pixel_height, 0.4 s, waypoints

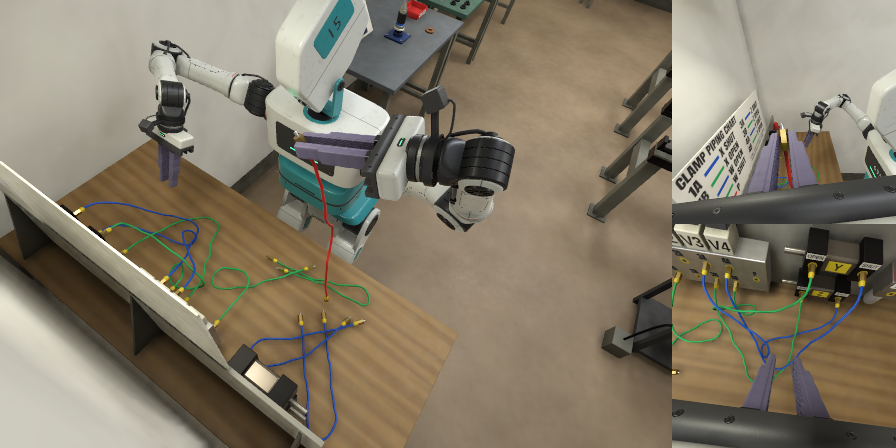R -410 854 719, -21 93 -29, -83 -1 56, 26. L -7 403 424, -87 31 39, 41 -1 91, 15. Base. Camera 1095, 8 82 57, 100 -9 0

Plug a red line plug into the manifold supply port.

R168178241501500499500 L305143692499500499486 B500500500
